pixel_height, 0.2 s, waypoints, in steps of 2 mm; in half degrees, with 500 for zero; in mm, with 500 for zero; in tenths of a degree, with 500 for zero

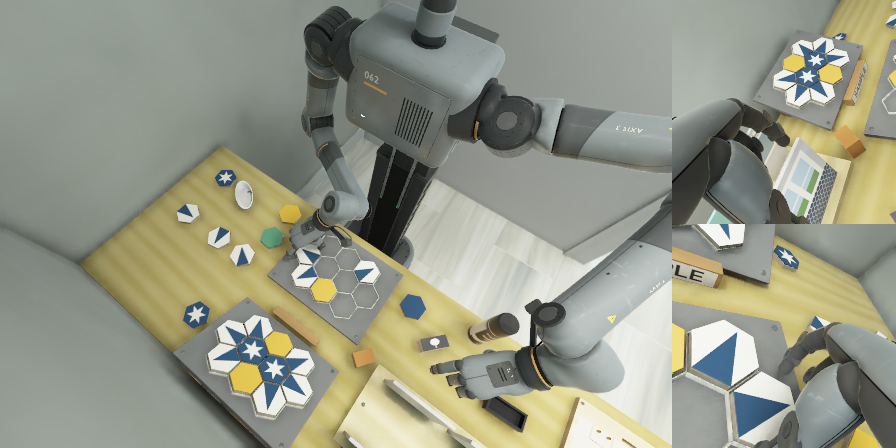R -63 894 374, 2 100 1, -97 2 -26, 44, tips 17 4 123, 27 85 120, 6 45 63, -13 42 57. L 262 678 33, -5 100 1, 97 5 23, 53, tips 17 0 124, 28 -94 125, 6 -44 75, -13 -40 67. Base. Camera 1845, 3 89 46, 100 -3 0

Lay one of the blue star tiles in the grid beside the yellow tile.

R300242483500499503508t500495500i501507505m500500506r500498505 L458369584500500500499t500500500i500500500m500500499r500500500 B500500500
